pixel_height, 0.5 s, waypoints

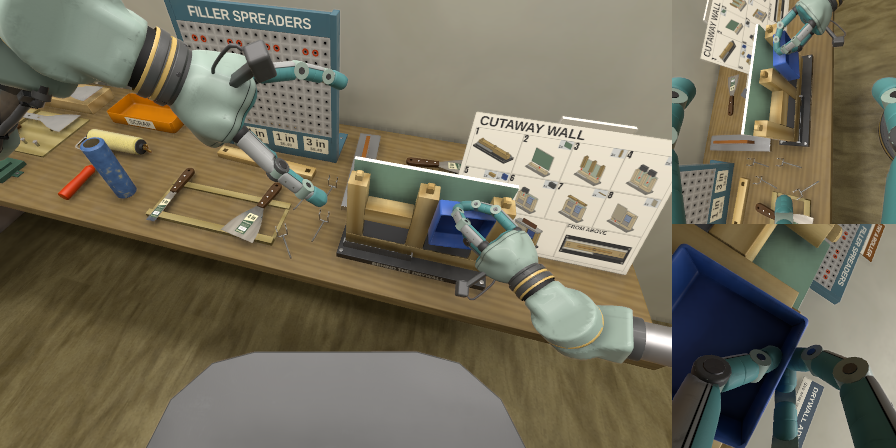R 232 453 388, -41 4 91, -4 -100 3, 1, tips 0 -10 146, 7 5 145, -5 4 146. L -39 250 322, 71 67 22, 20 10 -97, 142, tips 0 82 147, 71 -41 147, -71 -41 147. Base. Head 0 51. Camera 690, 0 78 62, 100 0 0

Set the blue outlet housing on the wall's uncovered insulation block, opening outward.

R462207235500507500499t500508496i491494495m510493494 L303143440 B500500500
